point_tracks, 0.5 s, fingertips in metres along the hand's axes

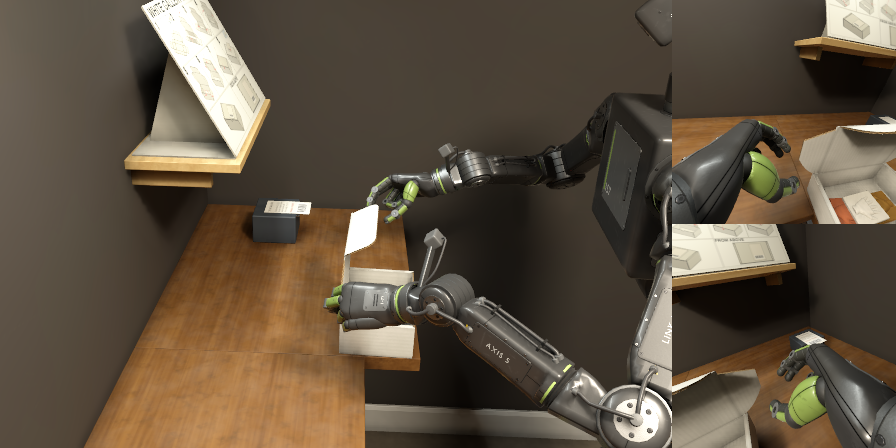R 98 -25 1555, -64 76 -11, -66 -47 59, 35, tips 14 22 124, 24 72 125, 6 72 125, -10 40 66, -21 39 59. L 33 144 1215, -15 33 93, 98 17 10, 36, tips 15 -21 125, 23 -71 125, 6 -72 126, -10 -40 67, -22 -39 60. Base. Camera 1593, 3 -91 -42
0: (413.6, 170.6, 1.569)
1: (388.3, 217.3, 1.539)
2: (370.9, 205.8, 1.572)
3 thumb: (0.014, 0.022, 0.124)
4 index: (0.024, 0.072, 0.125)
5 middle: (0.006, 0.072, 0.125)
6 ring: (-0.010, 0.040, 0.066)
7 little: (-0.021, 0.039, 0.059)
10: (367.6, 290.0, 1.103)
11: (369.7, 309.0, 1.218)
12: (338.0, 304.0, 1.212)
13 thumb: (0.015, -0.021, 0.125)
14 index: (0.023, -0.071, 0.125)
15 middle: (0.006, -0.072, 0.126)
16 ring: (-0.010, -0.040, 0.067)
17 little: (-0.022, -0.039, 0.060)
base: (0.000, 0.000, 0.000)

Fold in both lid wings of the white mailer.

0: (391.2, 167.2, 1.606)
1: (375.9, 213.6, 1.556)
2: (355.3, 205.9, 1.583)
10: (361.4, 298.5, 1.094)
11: (361.3, 308.4, 1.213)
12: (329.1, 308.2, 1.202)
14 index: (0.023, -0.072, 0.125)
15 middle: (0.006, -0.073, 0.125)
16 ring: (-0.010, -0.040, 0.066)
17 little: (-0.021, -0.039, 0.060)
